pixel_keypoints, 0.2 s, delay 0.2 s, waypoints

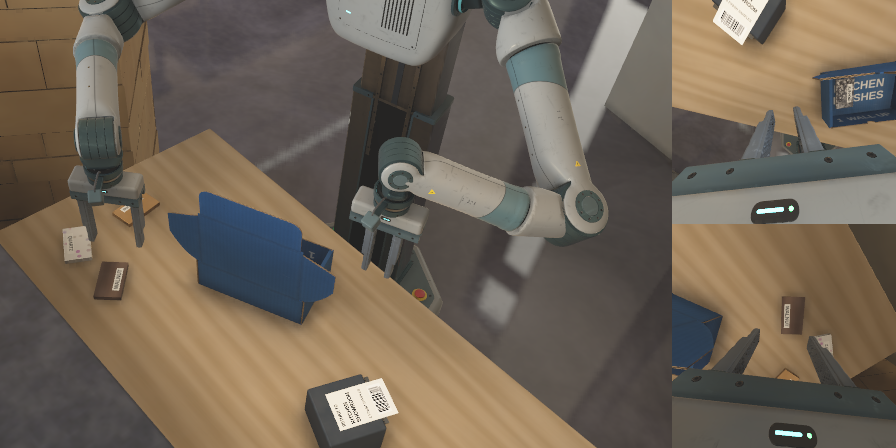R -443 25 1484, -9 68 73, -99 -13 -1, 84. L 79 79 1391, -10 68 72, -92 -34 19, 34. Base. Camera 1262, 10 -68 -72

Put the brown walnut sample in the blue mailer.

R265483510299547511247542506 L550495501527553500554568500 B500500500
